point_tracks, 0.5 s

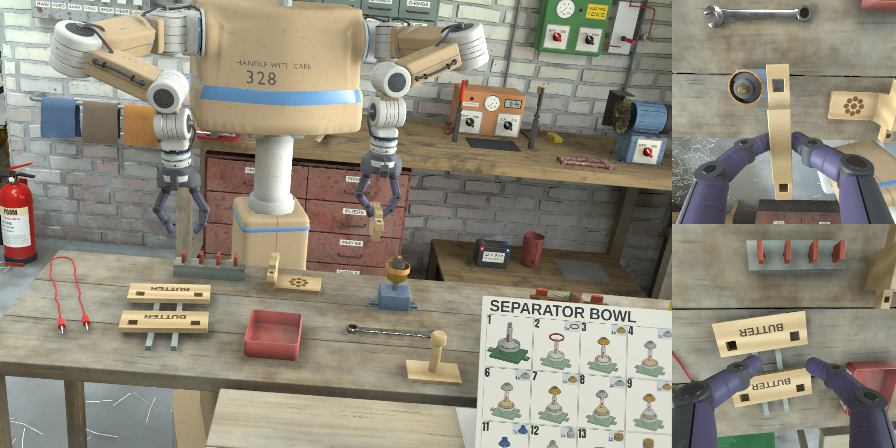R -335 7 1566, 1 91 41, 100 1 -4, 39, tips 0 -28 146, 0 28 147. L 92 -29 1648, -8 92 38, -99 -6 -8, 12, tips 0 12 145, 0 -16 146. Base. Camera 812, 9 -92 -38
0: (177.4, 175.1, 1.517)
1: (169.3, 226.2, 1.568)
2: (196.1, 226.5, 1.565)
3: (0.000, -0.028, 0.146)
4: (0.000, 0.028, 0.147)
10: (380.6, 161.2, 1.603)
11: (368.1, 210.3, 1.647)
12: (381.7, 211.1, 1.650)
13: (0.000, 0.012, 0.145)
14: (0.000, -0.016, 0.146)
base: (0.000, 0.000, 0.000)

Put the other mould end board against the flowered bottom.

0: (177.0, 175.1, 1.517)
1: (168.9, 226.2, 1.567)
2: (195.8, 226.5, 1.565)
3: (0.000, -0.029, 0.146)
4: (0.000, 0.029, 0.146)
10: (336.2, 191.3, 1.648)
11: (327.5, 238.4, 1.693)
12: (335.9, 239.1, 1.693)
13: (0.000, -0.008, 0.135)
14: (0.000, 0.013, 0.131)
